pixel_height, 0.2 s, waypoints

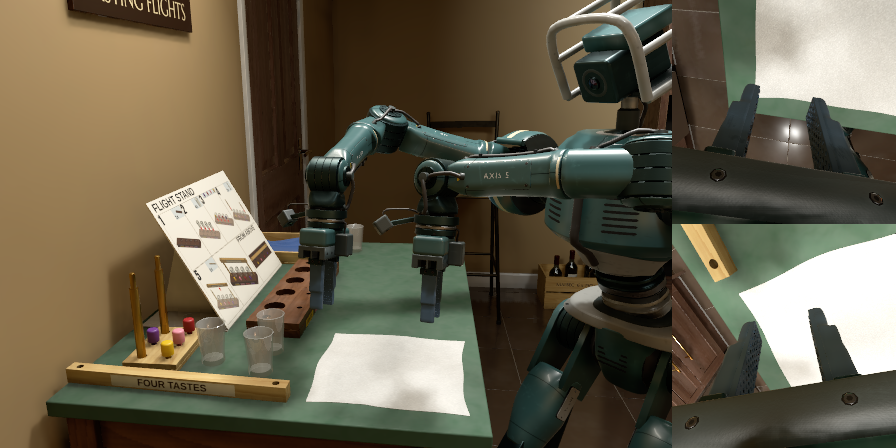R -32 354 885, -7 98 -20, 36 21 91, 39. L 139 353 820, -8 98 -20, 34 21 92, 39. Base. Camera 488, -1 25 97, 100 3 0

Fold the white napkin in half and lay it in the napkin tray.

R326302123511490496503 L435311123512490496503
